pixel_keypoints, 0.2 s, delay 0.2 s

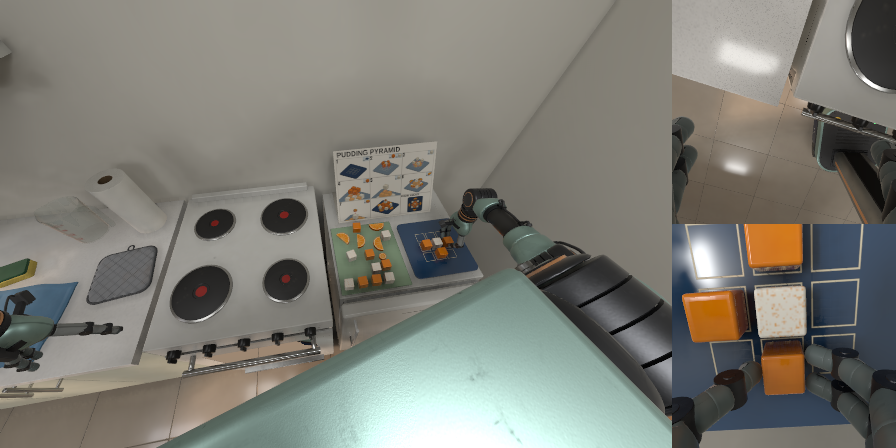R 442 62 880, 0 59 81, -15 -80 58, 31, tips 0 -25 145, 12 24 147, -12 24 146. L -567 262 485, 0 59 81, 91 -33 24, 126, tips 0 75 145, 12 -74 147, -12 -74 147. Base. Head -24 54. Camera 790, 0 -59 -81

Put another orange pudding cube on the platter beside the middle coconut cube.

R625489466615527465608507474t500497500i500503500m500503500 L174662500278656500198702500 B500500500
